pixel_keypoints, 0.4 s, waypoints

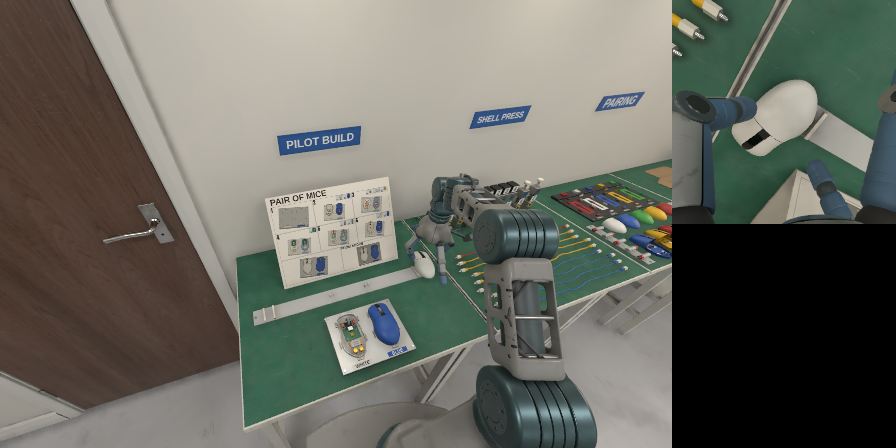R 308 104 871, 0 76 64, -99 7 -8, 75, tips 0 -47 158, 124 0 138, 0 47 158, -124 0 138. Base. Camera 708, 0 -76 -64

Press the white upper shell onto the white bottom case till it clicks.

R597501513602538513576542512t500500500i501500500m500500500r500500500 B500500500
